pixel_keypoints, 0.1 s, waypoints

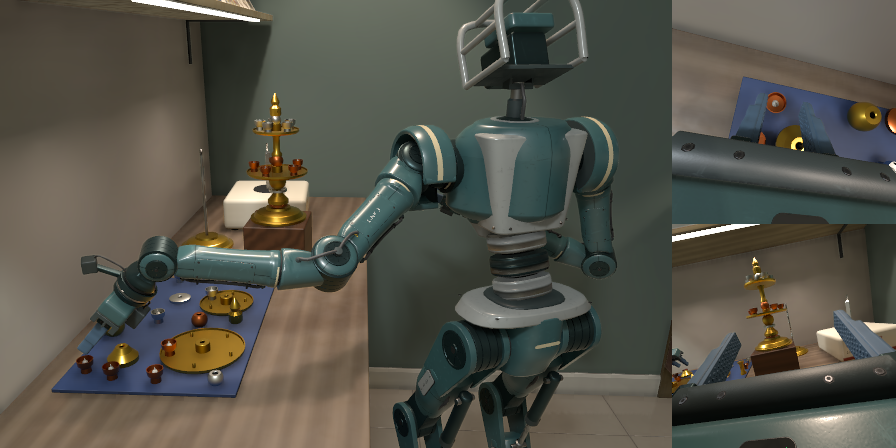R 227 -109 1508, -91 -41 4, 18 -31 93, 110. L -434 205 1001, -65 70 27, 5 -32 95, 38. Base. Camera 577, 0 -95 -31

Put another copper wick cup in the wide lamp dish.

R624466500 L287610495257663496241688496 B500500500
